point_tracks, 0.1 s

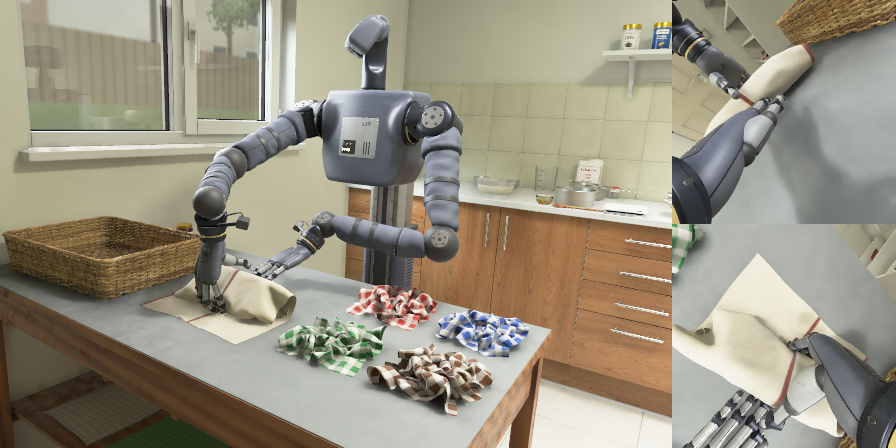R -246 153 1220, 36 61 71, -44 78 -44, 96, tips 15 -17 120, 20 107 124, 4 108 122, -13 112 118, -28 109 99. L -157 180 1344, -18 98 10, 80 8 60, 29, tips 56 -103 74, 27 -143 97, 4 -153 103, -17 -142 101, -40 -122 85. Base. Camera 463, 4 -98 -21
0: (205.4, 259.2, 1.135)
1: (245.1, 267.1, 1.246)
2: (219.5, 307.6, 1.195)
3: (0.015, -0.017, 0.120)
4: (0.020, 0.107, 0.124)
5: (0.004, 0.108, 0.122)
6: (-0.013, 0.112, 0.118)
7: (-0.028, 0.109, 0.099)
10: (283.4, 246.9, 1.331)
11: (283.7, 291.2, 1.359)
12: (267.5, 291.1, 1.329)
13: (0.056, -0.103, 0.074)
14: (0.027, -0.143, 0.097)
15: (0.004, -0.153, 0.103)
16: (-0.017, -0.142, 0.101)
17: (-0.040, -0.122, 0.085)
base: (0.000, 0.000, 0.000)

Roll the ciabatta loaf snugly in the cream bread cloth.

0: (204.7, 260.8, 1.136)
1: (244.5, 268.3, 1.247)
2: (218.9, 308.9, 1.196)
3: (0.015, -0.022, 0.118)
4: (0.021, 0.122, 0.113)
5: (0.004, 0.118, 0.119)
6: (-0.013, 0.117, 0.116)
7: (-0.028, 0.113, 0.096)
10: (283.0, 247.1, 1.331)
11: (283.3, 291.4, 1.358)
12: (267.1, 291.3, 1.328)
13: (0.056, -0.104, 0.074)
15: (0.004, -0.153, 0.101)
16: (-0.017, -0.145, 0.097)
17: (-0.040, -0.122, 0.086)
